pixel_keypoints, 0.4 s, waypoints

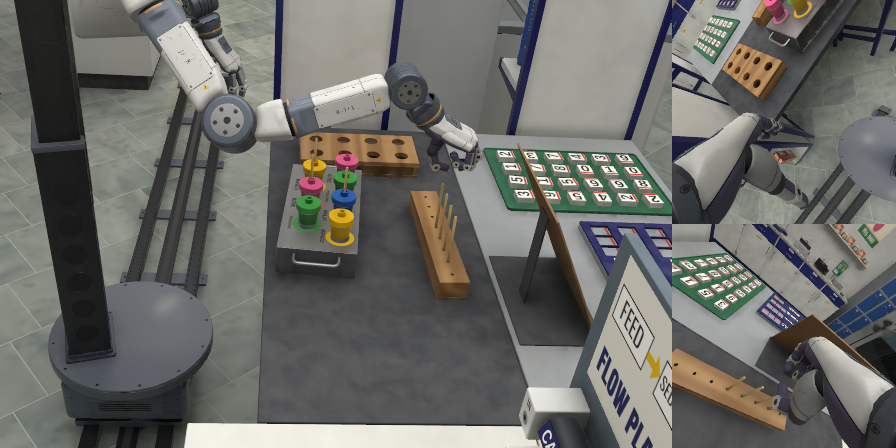R 230 -101 1475, 1 82 57, 100 -3 3, 7, tips 18 32 106, 18 63 108, 7 44 74, -10 41 66, -22 39 59. L -303 -336 1890, -34 71 61, -89 -46 3, 96, tips 15 12 123, 21 -106 124, 4 -106 125, -13 -107 122, -28 -104 102. Base. Camera 953, 7 -82 -57

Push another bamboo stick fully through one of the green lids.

R613391532601470531617468531t500499500i500500500m500500499r500500500l500500500 L391239500 B500500500
